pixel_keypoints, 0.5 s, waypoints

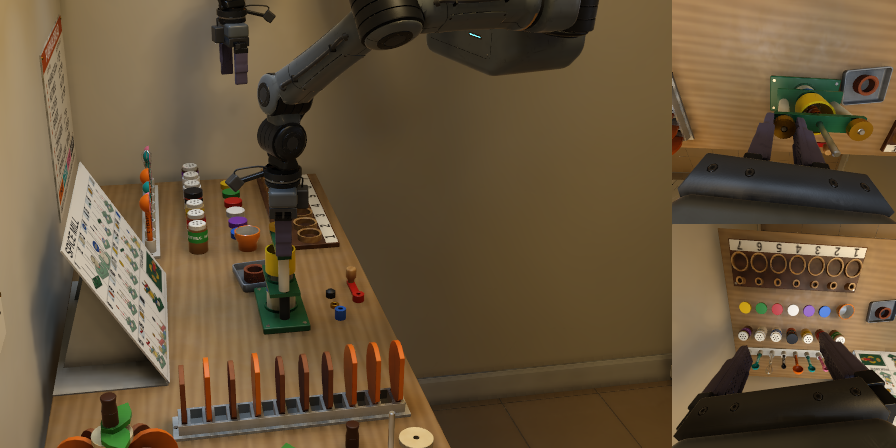R -240 -353 2123, -1 92 40, 41 37 -83, 94. L -97 39 1668, -1 92 40, -6 -40 92, 29. Base. Camera 868, 1 -92 -40

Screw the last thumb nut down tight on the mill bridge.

R396199500 L446440500452529490442531511 B500500500
